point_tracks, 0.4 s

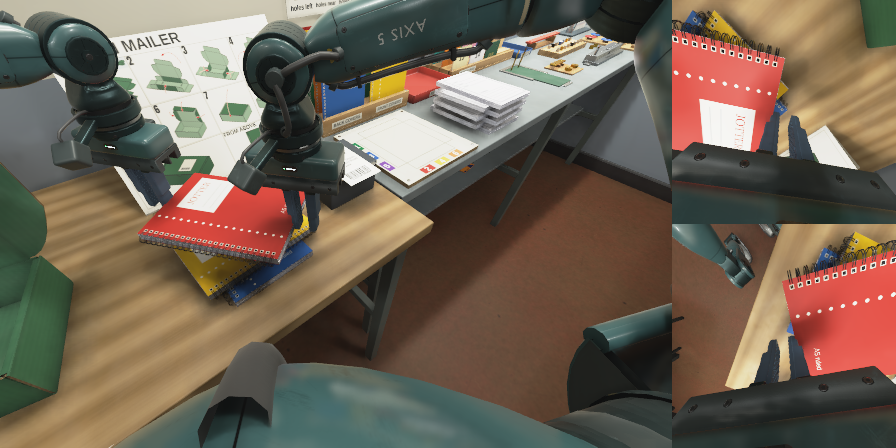R -45 -5 415, 3 70 71, -97 -14 18, 14. L -282 -41 450, -1 69 72, -98 -16 13, 14. Base. Head -14 46. Camera 397, 0 -69 -72
0: (293.7, 146.6, 0.330)
1: (315.8, 221.0, 0.412)
2: (293.8, 217.9, 0.419)
10: (117.8, 126.9, 0.363)
11: (149.2, 195.5, 0.452)
12: (168.3, 198.7, 0.448)
base: (0.000, 0.000, 0.000)
head: (-0.245, 0.806)

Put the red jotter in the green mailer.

0: (294.0, 143.9, 0.322)
1: (317.8, 217.4, 0.409)
2: (288.3, 219.4, 0.407)
10: (73.7, 157.7, 0.305)
11: (116.0, 233.4, 0.390)
12: (147.7, 231.1, 0.392)
head: (-0.243, 0.803)
